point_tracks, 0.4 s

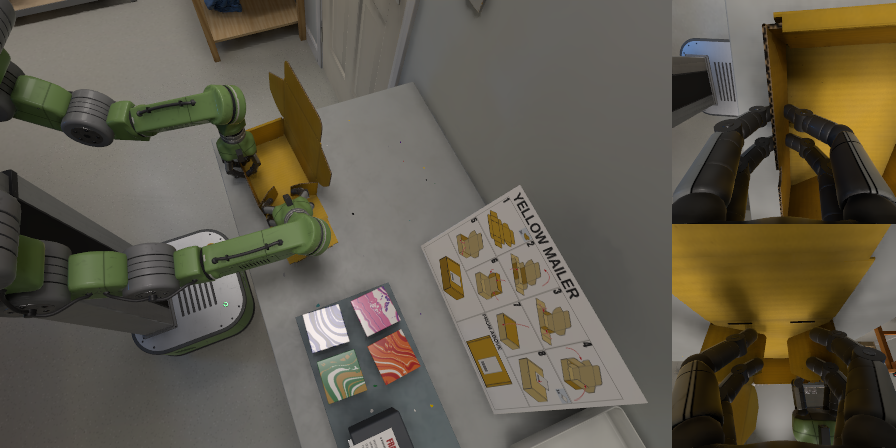R -136 -56 925, -31 -32 90, -90 39 -18, 54, tips 19 -35 147, 18 35 146, -18 33 146, -18 -32 146. L -259 -155 969, -8 39 92, 92 -31 22, 0, tips 19 5 145, 18 -7 146, -18 -5 145, -18 7 146. Base. Camera 885, 3 -37 -93
0: (293.2, 215.3, 0.817)
1: (296.9, 196.7, 0.931)
2: (271.0, 207.2, 0.918)
3: (0.019, -0.035, 0.147)
4: (0.018, 0.035, 0.146)
5: (-0.018, 0.033, 0.146)
6: (-0.018, -0.032, 0.146)
10: (234.5, 141.4, 0.859)
11: (245.9, 166.5, 0.971)
12: (238.9, 168.5, 0.966)
13: (0.019, 0.005, 0.145)
14: (0.018, -0.007, 0.146)
15: (-0.018, -0.005, 0.145)
16: (-0.018, 0.007, 0.146)
base: (0.000, 0.000, 0.000)

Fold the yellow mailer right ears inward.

0: (287.4, 206.7, 0.828)
1: (294.4, 188.8, 0.942)
2: (268.0, 197.2, 0.931)
5: (-0.018, 0.035, 0.147)
6: (-0.018, -0.038, 0.147)
10: (234.5, 142.6, 0.861)
11: (245.6, 167.6, 0.973)
12: (238.5, 169.5, 0.969)
13: (0.019, -0.018, 0.130)
14: (0.017, 0.031, 0.118)
15: (-0.019, 0.031, 0.118)
16: (-0.019, -0.031, 0.119)
